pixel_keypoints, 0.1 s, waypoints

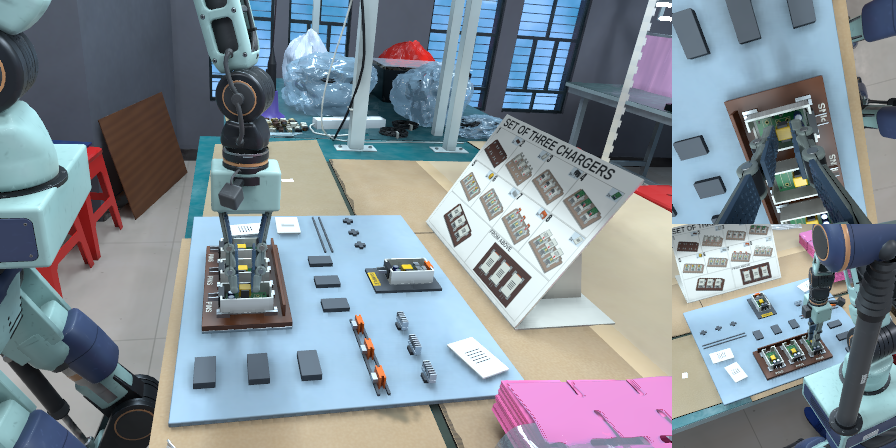R -140 82 799, -8 91 41, -98 1 -21, 18. Base. Camera 489, 8 -91 -41

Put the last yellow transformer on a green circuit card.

R409477503419582502398584504 B500500500
